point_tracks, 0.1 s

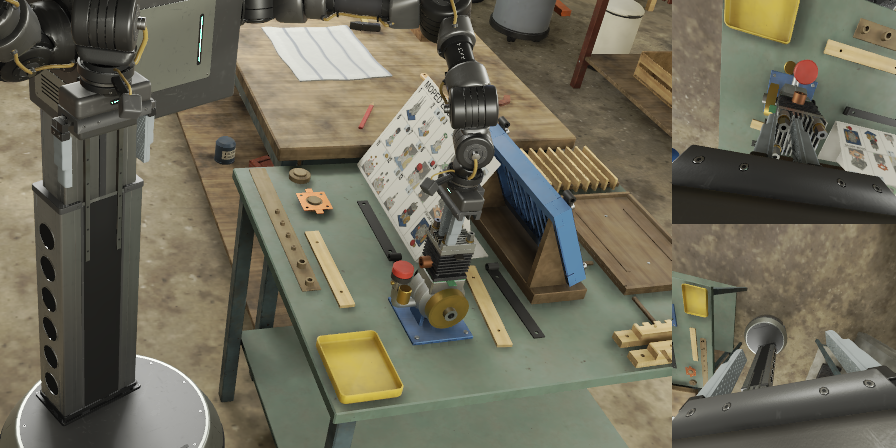R -309 -81 1258, -15 81 57, -71 32 -63, 110. L 221 21 1856, -15 81 57, -32 -58 74, 21. Base. Camera 2086, 15 -81 -57
0: (104.8, 82.8, 1.190)
1: (144.6, 150.0, 1.300)
2: (60.8, 176.7, 1.217)
10: (461.1, 182.9, 1.788)
11: (442.8, 227.4, 1.871)
12: (451.4, 239.6, 1.841)
base: (0.000, 0.000, 0.000)

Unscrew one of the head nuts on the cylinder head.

0: (104.6, 82.8, 1.190)
1: (144.4, 150.0, 1.299)
2: (60.6, 176.7, 1.217)
10: (461.0, 182.7, 1.788)
11: (448.4, 227.7, 1.873)
12: (446.1, 239.0, 1.839)
